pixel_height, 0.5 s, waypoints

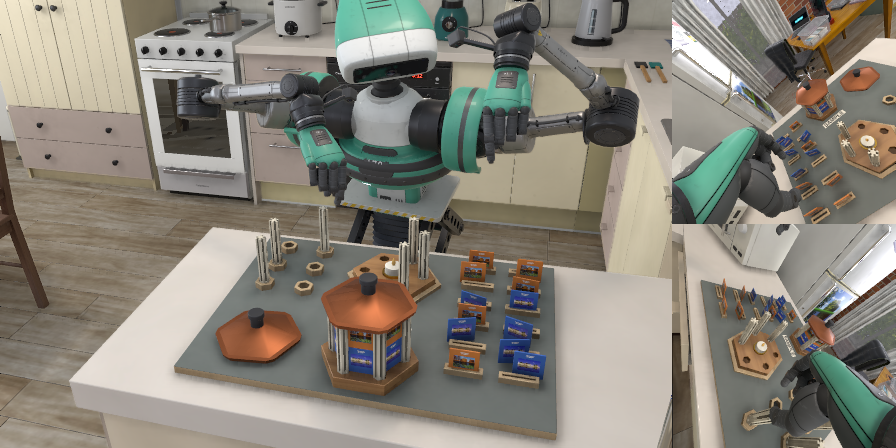R -25 559 1176, 0 100 0, 43 0 -90, 18, tips 15 24 125, 15 70 125, 7 43 74, -10 41 65, -21 38 58. L 262 428 1070, 2 100 0, 32 -1 95, 29, tips 15 -16 124, 15 -77 126, 6 -43 74, -10 -40 66, -22 -39 60. Base. Camera 718, -1 47 88, 100 3 0

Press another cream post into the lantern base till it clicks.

R322198146501498500499t500499500i500499500m500500500r500499501l500501501 L493148289500500500501t500500500i500500500m500500499r500499500l500500500 B500500500
